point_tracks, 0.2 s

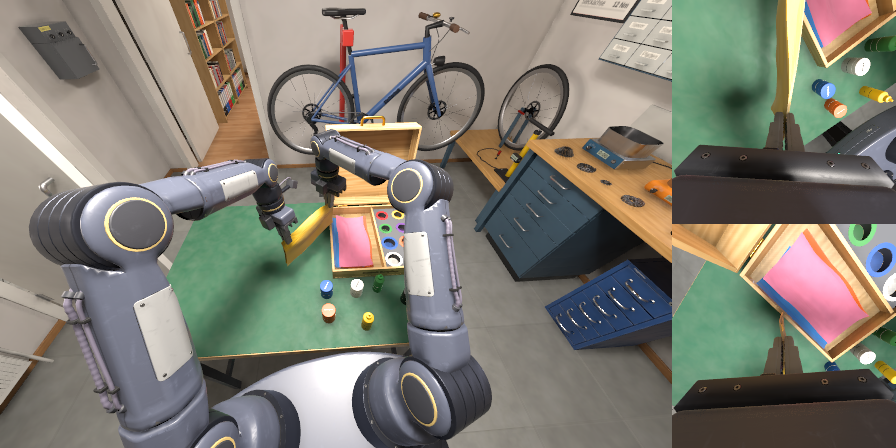R -23 -73 786, 1 65 76, 79 46 -40, 3. L -149 45 679, 15 74 65, 78 32 -54, 3. Base. Head -12 48. Camera 1597, 0 -67 -74
0: (327.1, 174.2, 0.694)
1: (325.8, 200.7, 0.790)
2: (330.9, 203.5, 0.781)
10: (272.6, 206.7, 0.600)
11: (288.3, 239.3, 0.673)
12: (283.4, 236.6, 0.685)
base: (0.000, 0.000, 0.000)
head: (-0.207, 0.838)

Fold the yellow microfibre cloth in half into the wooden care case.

0: (335.1, 170.4, 0.708)
1: (332.8, 196.7, 0.804)
2: (338.7, 199.1, 0.796)
10: (287.5, 204.5, 0.608)
11: (304.0, 236.6, 0.678)
12: (297.8, 234.6, 0.691)
